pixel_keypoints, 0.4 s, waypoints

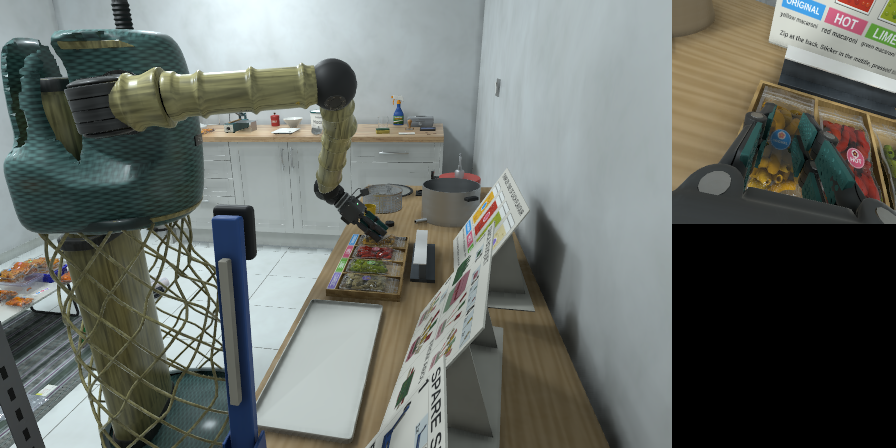R 146 26 1468, 77 64 6, -22 35 -91, 31. Camera 599, -4 -94 -35

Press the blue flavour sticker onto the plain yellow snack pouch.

R515464494543494497541503491
